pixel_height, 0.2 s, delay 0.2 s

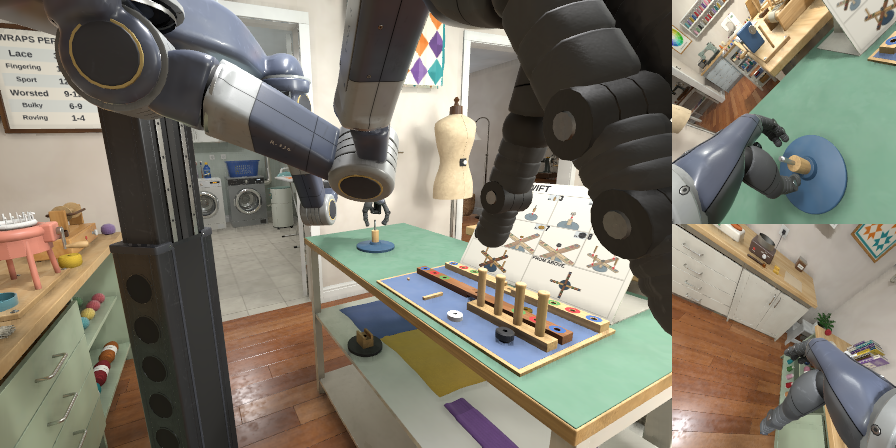R 92 42 109, 2 100 1, 15 0 -99, 96, tips 15 -12 123, 21 106 124, 4 106 125, -13 107 122, -28 104 102. L 144 271 1207, 1 100 0, -97 1 -23, 52, tips 15 -13 124, 23 -80 125, 6 -81 125, -10 -40 66, -22 -39 59. Base. Camera 375, -1 22 98, 100 4 0

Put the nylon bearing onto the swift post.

R595261333 L388214149505498488500t500500500i500500500m500500500l500500500 B500500500
